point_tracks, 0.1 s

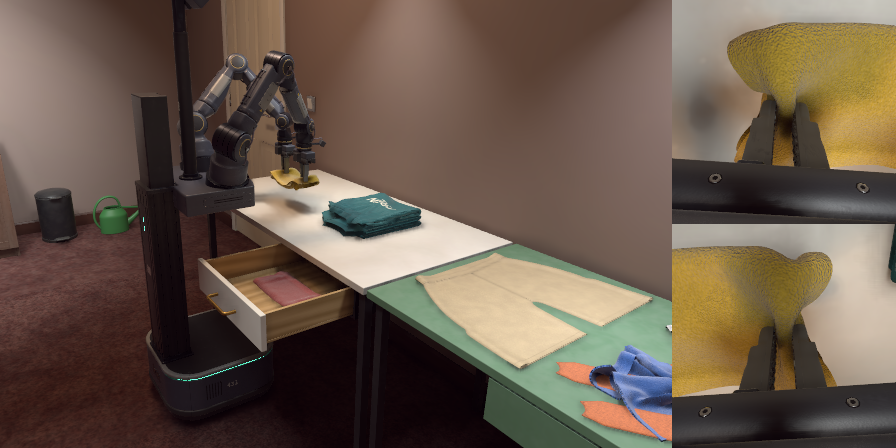R -137 -198 2228, -2 94 33, 56 29 -78, 13. L -231 -245 2359, -2 94 33, 56 28 -78, 13. Base. Camera 1491, 2 -94 -33
0: (303.1, 149.4, 2.188)
1: (301.2, 176.2, 2.241)
2: (305.1, 177.8, 2.215)
10: (284.0, 142.9, 2.319)
11: (286.1, 169.8, 2.346)
12: (282.6, 168.4, 2.371)
base: (0.000, 0.000, 0.000)

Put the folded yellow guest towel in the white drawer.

0: (303.1, 149.4, 2.188)
1: (301.6, 176.3, 2.238)
2: (304.7, 177.7, 2.218)
10: (284.0, 142.9, 2.319)
11: (285.7, 169.7, 2.348)
12: (282.9, 168.5, 2.369)
base: (-0.020, -0.021, -0.002)
